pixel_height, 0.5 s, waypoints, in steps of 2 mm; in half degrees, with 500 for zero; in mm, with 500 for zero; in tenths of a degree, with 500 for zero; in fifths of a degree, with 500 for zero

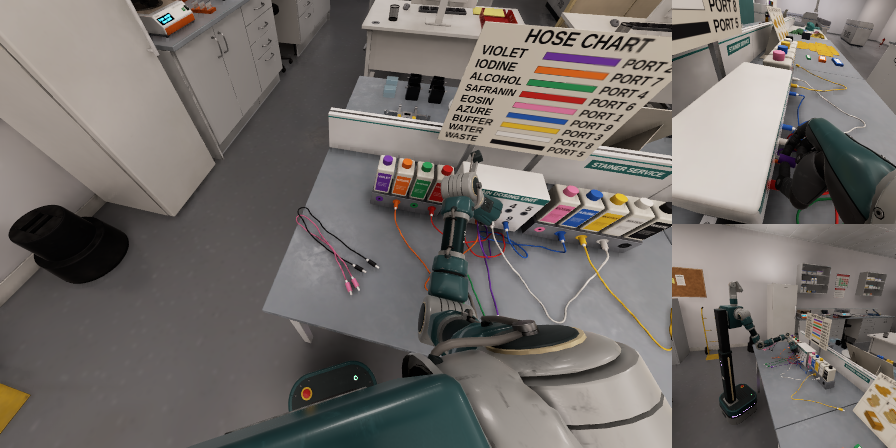R 444 607 461, 19 88 43, 92 -1 -40, 1, tips 15 36 106, 18 58 108, 6 46 63, -10 43 56, -22 42 50. Base. Head -15 56. Camera 1514, 0 83 56, 100 0 0

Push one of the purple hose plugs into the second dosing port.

R477206456501502499499t507526482i507474479m500500500r500500500l500500500 B500500501
